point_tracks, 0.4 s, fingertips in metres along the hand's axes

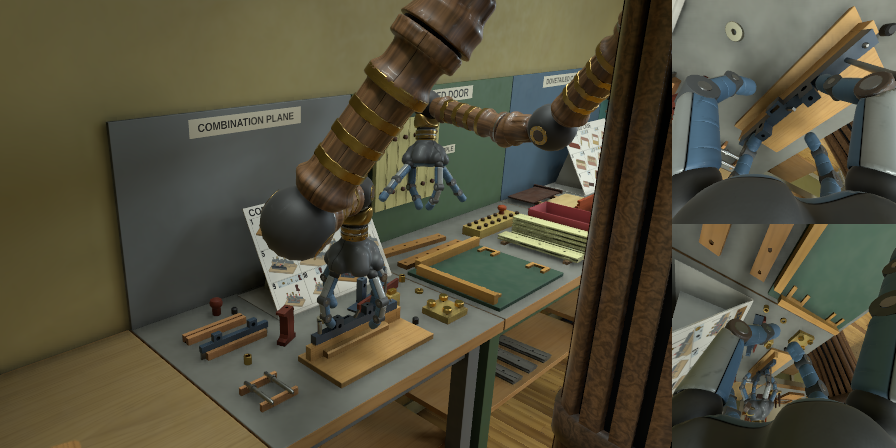R 252 -57 1716, -2 100 5, 53 5 -85, 22, tips 0 -21 179, 146 0 157, 0 20 179, -146 0 158. L 38 198 1363, -1 94 33, 73 -22 65, 117, tips 0 71 178, 64 0 178, 0 -66 178, -64 0 178. Base. Camera 728, 1 -94 -33
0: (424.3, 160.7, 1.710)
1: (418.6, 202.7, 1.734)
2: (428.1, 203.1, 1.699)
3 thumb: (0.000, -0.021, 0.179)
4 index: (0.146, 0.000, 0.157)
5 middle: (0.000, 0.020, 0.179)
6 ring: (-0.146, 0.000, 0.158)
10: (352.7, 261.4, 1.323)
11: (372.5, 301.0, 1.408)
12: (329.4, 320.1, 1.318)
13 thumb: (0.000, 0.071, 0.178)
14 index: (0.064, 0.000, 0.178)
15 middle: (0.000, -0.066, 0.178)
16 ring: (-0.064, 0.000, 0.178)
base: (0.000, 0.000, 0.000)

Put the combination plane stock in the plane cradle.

0: (426.5, 157.4, 1.695)
1: (420.8, 199.8, 1.720)
2: (430.0, 200.2, 1.685)
3 thumb: (0.000, -0.020, 0.179)
10: (353.1, 254.9, 1.318)
11: (375.2, 294.1, 1.408)
12: (327.0, 314.9, 1.309)
13 thumb: (0.000, 0.074, 0.179)
14 index: (0.074, 0.000, 0.179)
15 middle: (0.000, -0.077, 0.179)
16 ring: (-0.075, 0.000, 0.179)
